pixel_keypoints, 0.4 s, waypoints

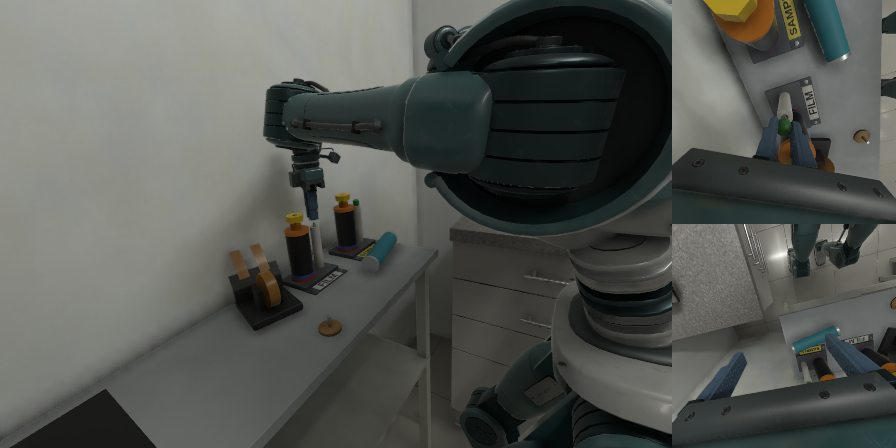R 263 -217 786, 10 94 31, -60 31 -74, 110. L -61 -26 812, 9 95 31, 38 25 -89, 18. Base. Camera 385, -11 -94 -31

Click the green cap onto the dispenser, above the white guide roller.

R603292500 L470421504478491514475488495 B500500500
